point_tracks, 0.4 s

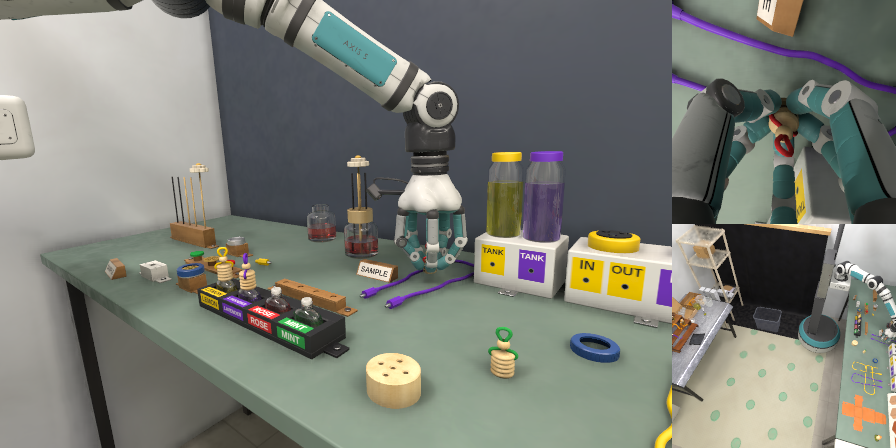R 160 63 650, 5 98 21, 99 -9 15, 18, tips 0 -17 146, 16 -5 145, 10 14 146, -10 14 145, -16 -5 145. Base. Camera 249, -5 -98 -21
0: (428.8, 190.1, 0.625)
1: (418.3, 261.2, 0.647)
2: (439.5, 258.9, 0.653)
3: (0.000, -0.017, 0.146)
4: (0.016, -0.005, 0.145)
5: (0.010, 0.014, 0.146)
6: (-0.010, 0.014, 0.145)
7: (-0.016, -0.005, 0.145)
base: (0.000, 0.000, 0.000)

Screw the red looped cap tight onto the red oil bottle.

0: (399.5, 157.3, 0.586)
1: (394.2, 234.1, 0.607)
2: (407.0, 232.2, 0.614)
3: (0.000, -0.011, 0.143)
4: (0.006, -0.001, 0.140)
5: (0.004, 0.005, 0.141)
6: (-0.005, 0.007, 0.141)
7: (-0.006, -0.001, 0.140)
